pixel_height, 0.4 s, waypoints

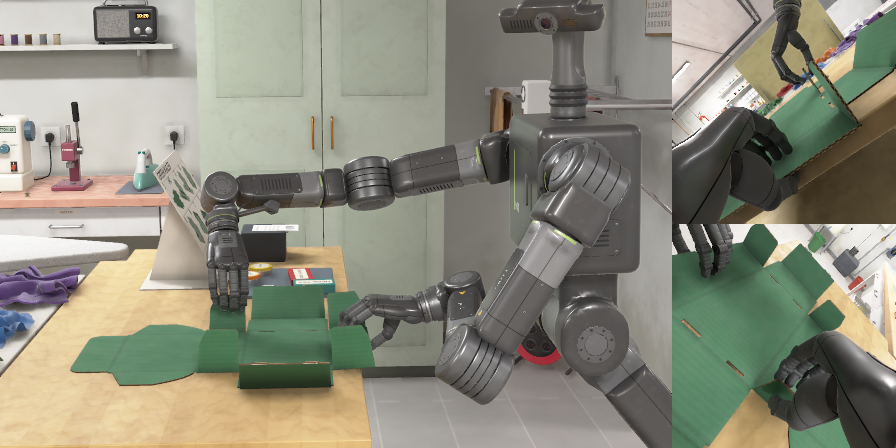R -193 522 1964, 0 100 0, 24 0 -97, 16, tips 15 32 124, 21 63 125, 4 64 125, -12 65 121, -28 67 109. L 29 577 1879, -60 80 -2, 80 60 -3, 22, tips 16 -31 122, 21 -68 125, 4 -69 124, -12 -67 122, -27 -68 109. Base. Camera 581, 0 19 98, 100 1 0

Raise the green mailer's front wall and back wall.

R236302058500500500495t500502499i500499500m500498500r500497500l500497500 L355343002500500499483t502474490i499520494m500509498r500502500l500502500 B500500500
